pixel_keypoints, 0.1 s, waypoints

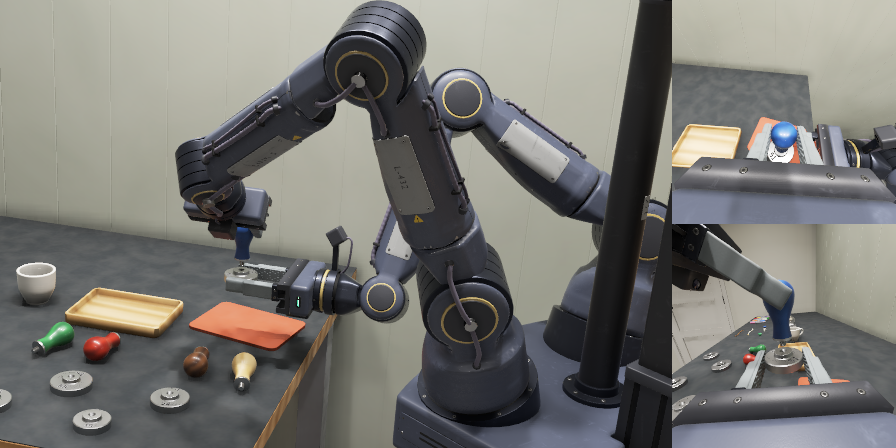R -145 81 1486, -97 -14 19, 23 -31 92, 50. L -138 5 1458, 14 32 94, 97 14 -19, 34. Camera 684, 7 -94 -33

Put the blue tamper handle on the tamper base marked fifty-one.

R480595500398589503410567497 L387465501420510501393505500
